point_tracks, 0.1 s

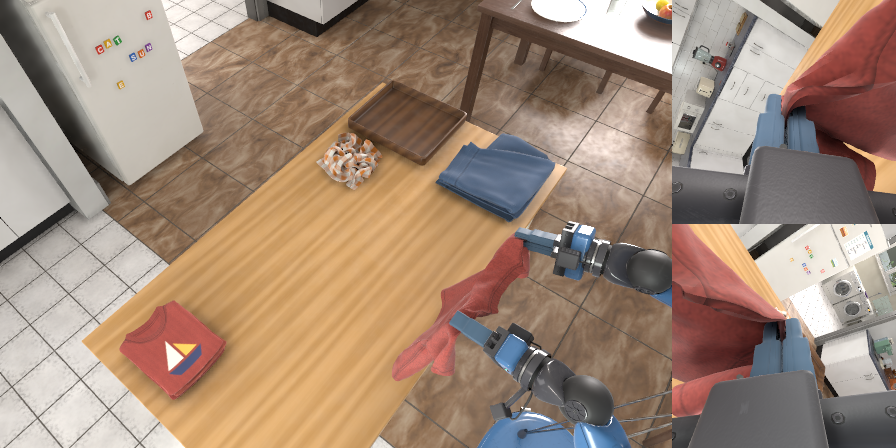R 371 26 971, -80 -26 54, -1 -90 -44, 5. L 221 174 863, -67 -40 63, 46 44 77, 7. Base. Camera 1213, -2 -60 -80
0: (586.1, 253.6, 0.907)
1: (520.1, 241.5, 0.977)
2: (522.1, 230.3, 0.966)
10: (521.0, 360.4, 0.788)
11: (461.5, 323.3, 0.873)
12: (457.5, 319.0, 0.853)
base: (0.000, 0.000, 0.000)

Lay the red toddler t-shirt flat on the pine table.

0: (581.5, 252.0, 0.912)
1: (516.4, 239.2, 0.981)
2: (517.9, 230.3, 0.972)
10: (516.2, 357.8, 0.793)
11: (457.5, 321.5, 0.878)
12: (453.4, 317.2, 0.858)
base: (0.003, 0.000, 0.000)
